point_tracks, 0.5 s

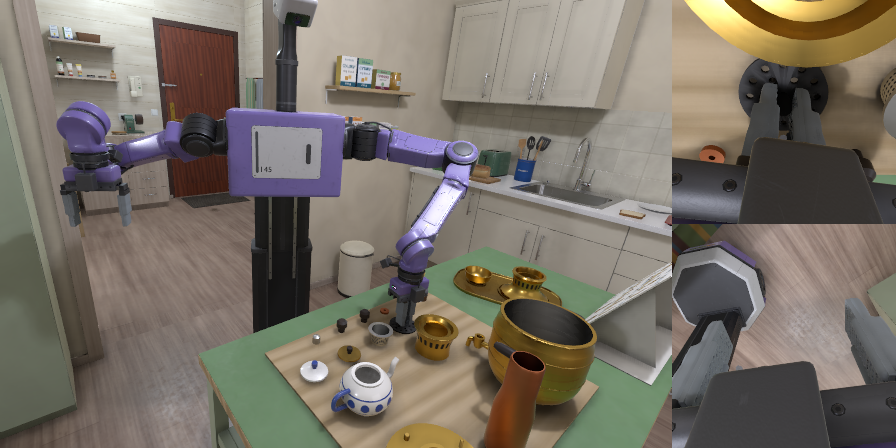R -534 -9 799, -6 94 34, -98 1 -20, 94. L 184 256 948, -6 94 33, -88 10 -46, 13. Base. Camera 578, 6 -94 -34
0: (91.0, 166.4, 0.759)
1: (127.6, 218.7, 0.811)
2: (71.8, 219.0, 0.788)
10: (409.0, 278.4, 0.908)
11: (398.2, 319.3, 0.941)
12: (407.9, 316.5, 0.956)
base: (0.000, 0.000, 0.000)

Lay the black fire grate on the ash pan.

0: (91.1, 166.4, 0.759)
1: (127.6, 218.7, 0.811)
2: (71.8, 218.9, 0.788)
10: (414.0, 250.4, 0.883)
11: (404.7, 293.0, 0.918)
12: (410.7, 291.5, 0.927)
